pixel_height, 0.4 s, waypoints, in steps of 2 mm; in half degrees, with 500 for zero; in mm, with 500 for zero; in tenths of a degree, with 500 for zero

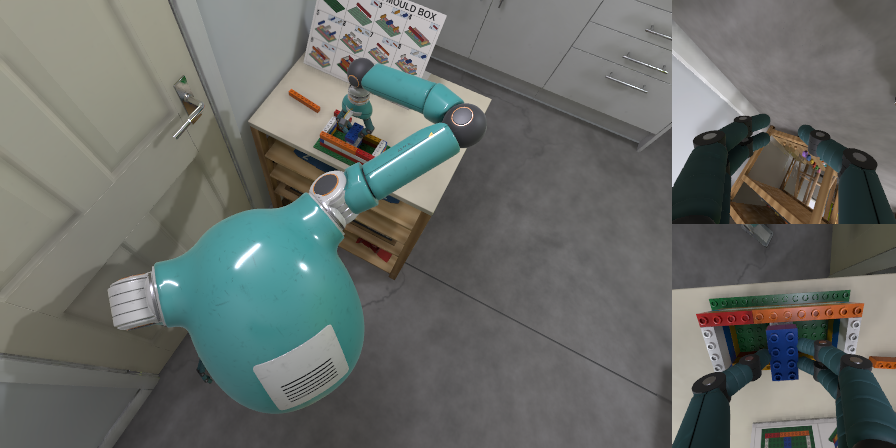R 74 976 743, -2 100 2, -86 -2 51, 26, tips 0 -22 145, 12 21 146, -12 21 146. L -428 1594 77, 6 66 -75, 79 43 44, 30, tips 0 24 146, 12 -23 147, -12 -23 147. Base. Camera 1828, 2 91 40, 100 -2 0

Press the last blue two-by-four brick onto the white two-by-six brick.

R353133418500500500485t500515495i500487495m500487496 L214374117500500500499t500500499i500500500m500500500 B500500500
